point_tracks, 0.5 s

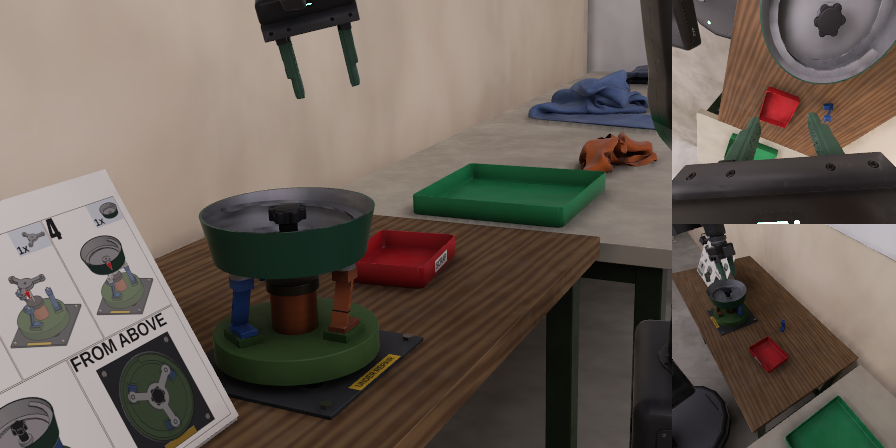R -12 -172 1105, 22 80 56, -97 22 7, 56. Base. Camera 465, -6 -96 -27
0: (300.7, -15.3, 1.038)
1: (355.8, 71.9, 1.103)
2: (293.9, 86.6, 1.108)
base: (0.000, 0.000, 0.000)

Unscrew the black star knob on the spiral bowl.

0: (275.0, 17.8, 1.029)
1: (307.8, 126.6, 1.039)
2: (262.0, 121.0, 1.090)
